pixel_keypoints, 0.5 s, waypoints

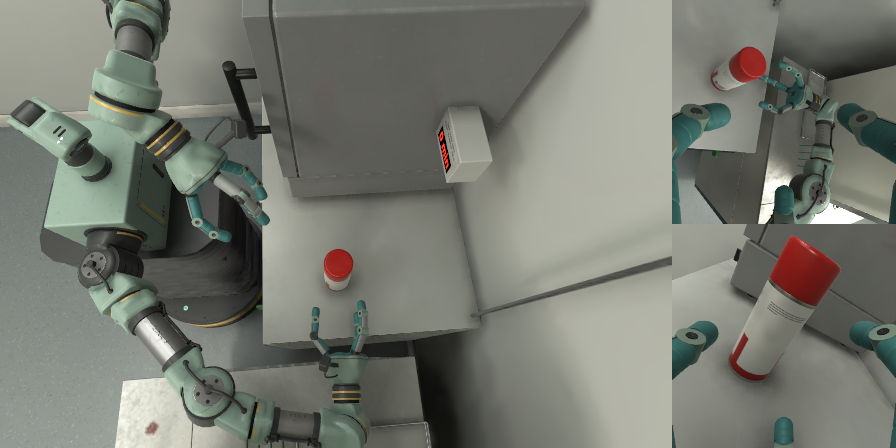R 20 203 806, -1 -90 44, 100 0 2, 113, tips 0 -65 146, 56 32 146, -56 32 147. L -149 -16 597, 58 65 49, 57 10 -81, 93, tips 0 55 147, 47 -27 147, -47 -27 147. Camera 915, 2 -35 -94

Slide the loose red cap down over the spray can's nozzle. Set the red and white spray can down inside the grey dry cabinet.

done
